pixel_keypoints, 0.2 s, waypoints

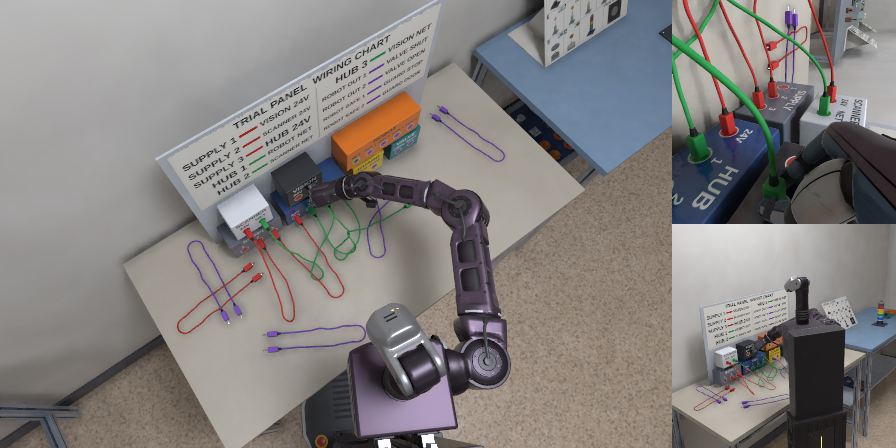R -57 -92 1307, -39 -33 86, -80 59 -13, 1, tips 16 29 104, 13 49 105, 6 37 53, -9 36 47, -19 35 43. Base. Camera 1322, -1 -38 -92

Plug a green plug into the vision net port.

R493466503479445502475448503t500526488i505475487m500500500r500500500l500500500 B500500500
